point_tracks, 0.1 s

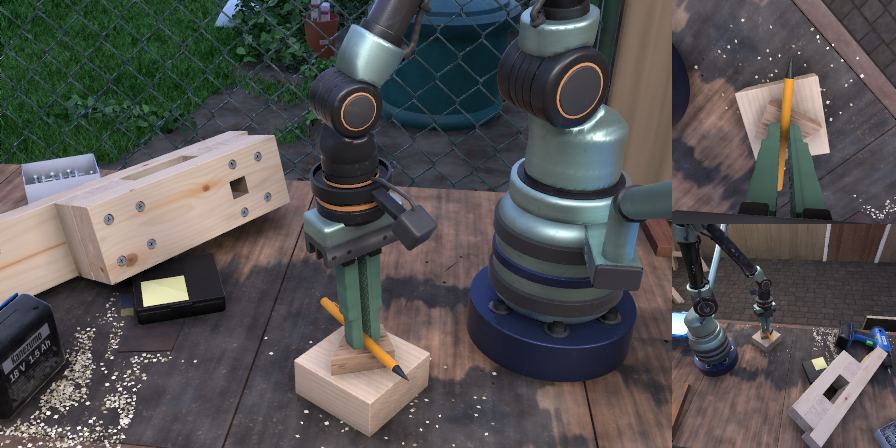R 25 102 740, 8 85 52, -85 33 -41, 8. Camera 526, -1 -87 -49
0: (353.4, 222.2, 0.678)
1: (373.5, 324.3, 0.746)
2: (349.2, 335.4, 0.734)

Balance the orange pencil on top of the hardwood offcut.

0: (353.4, 221.2, 0.678)
1: (378.7, 321.1, 0.748)
2: (343.8, 337.0, 0.731)
